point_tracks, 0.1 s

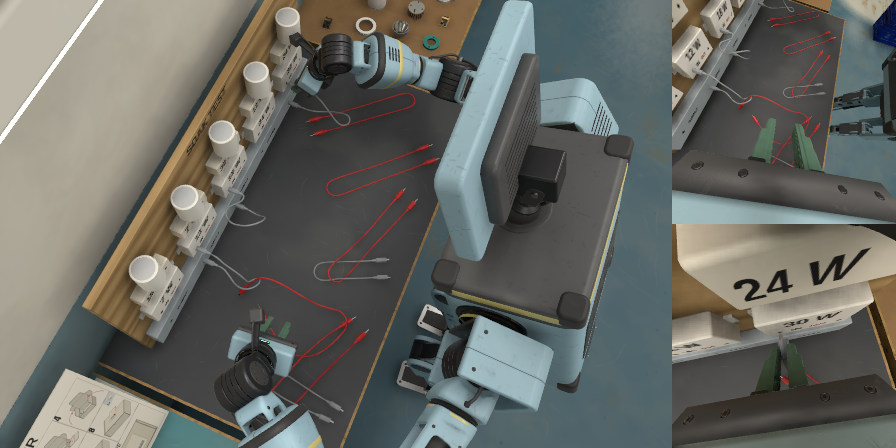R -95 -347 1513, -46 13 88, 39 -86 33, 11. L -112 197 1161, 17 -29 94, 95 29 -8, 24. Base. Camera 1446, 1 -36 -93
0: (318.3, 67.3, 1.407)
1: (294.7, 89.0, 1.508)
2: (299.6, 79.5, 1.518)
10: (258.4, 356.2, 1.047)
11: (287.4, 328.9, 1.159)
12: (265.7, 321.9, 1.162)
base: (0.000, 0.000, 0.000)

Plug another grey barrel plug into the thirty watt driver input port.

0: (315.5, 66.6, 1.408)
1: (293.0, 86.6, 1.510)
2: (296.4, 80.3, 1.517)
10: (258.4, 356.2, 1.048)
11: (287.4, 328.9, 1.159)
12: (265.8, 321.9, 1.163)
